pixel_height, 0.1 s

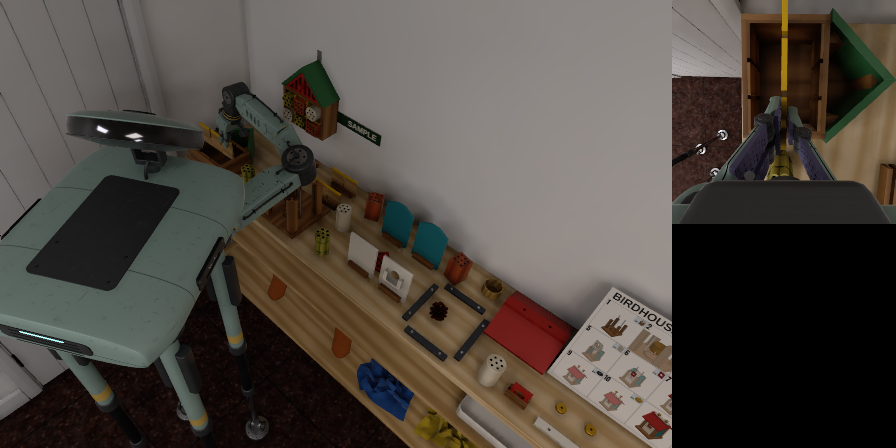R -344 1041 1368, -28 93 23, 66 1 75, 5. Base. Camera 1187, 4 73 68, 100 -6 0

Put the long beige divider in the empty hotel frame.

R225140143500500501495
